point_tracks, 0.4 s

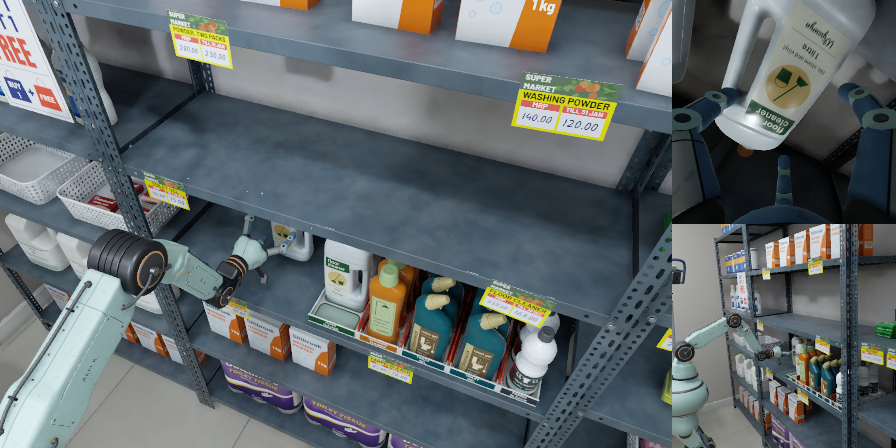R -176 10 1343, 48 -60 64, -88 -34 34, 123, tips 0 -64 146, 63 36 147, -63 37 146. Base. Camera 1071, 0 -72 -69
0: (245.7, 254.4, 1.266)
1: (293.6, 235.6, 1.318)
2: (250.5, 217.9, 1.367)
3: (0.000, -0.064, 0.146)
4: (0.063, 0.036, 0.147)
5: (-0.063, 0.037, 0.146)
base: (0.000, 0.000, 0.000)

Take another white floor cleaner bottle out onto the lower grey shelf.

0: (240.6, 260.6, 1.250)
1: (289.4, 241.3, 1.301)
2: (246.2, 223.2, 1.351)
3: (0.000, -0.063, 0.146)
5: (-0.063, 0.037, 0.147)
